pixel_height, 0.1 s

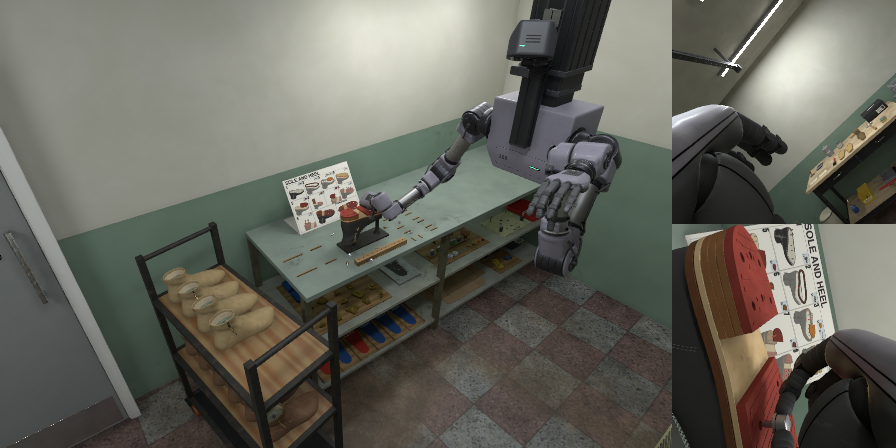R 136 1032 1749, 28 77 58, -75 -20 63, 3, tips 15 32 108, 22 56 110, 5 45 64, -12 42 57, -28 39 53. L 448 499 776, -40 75 -52, 63 64 44, 96, tips 15 12 123, 26 -105 124, 5 -106 125, -16 -106 122, -40 -102 103. Base. Camera 1232, -2 54 84, 100 3 0

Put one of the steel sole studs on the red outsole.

R370208198500500500497t501505498i500496498m500500500r500500500l500499501 L543218733 B500500500
